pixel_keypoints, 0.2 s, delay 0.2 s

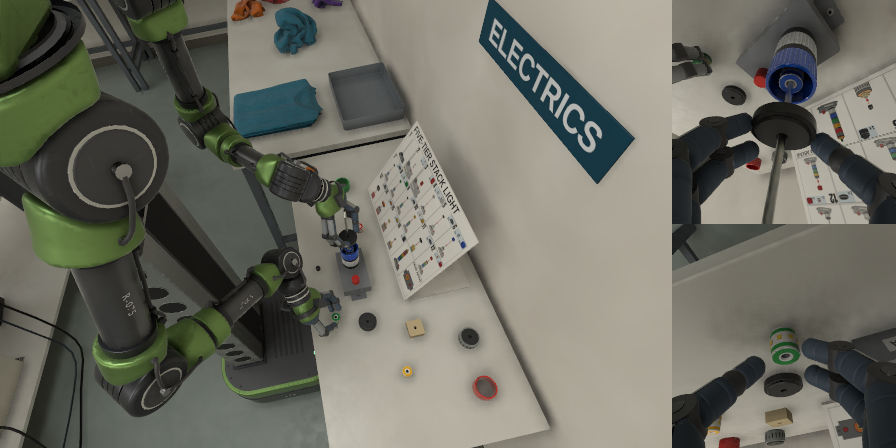R -7 249 933, 54 43 72, 3 -87 49, 29, tips 0 -23 145, 12 22 146, -12 23 146. L 34 29 906, 42 76 50, 60 -64 47, 41, tips 0 29 145, 12 -32 147, -12 -26 146. Base. Camera 947, -9 -56 -83

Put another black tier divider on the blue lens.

R471622513497654510498624514t500499501i500501500m500500501 L494477542517519535508536544t500498500i500504500m500500500 B500500500
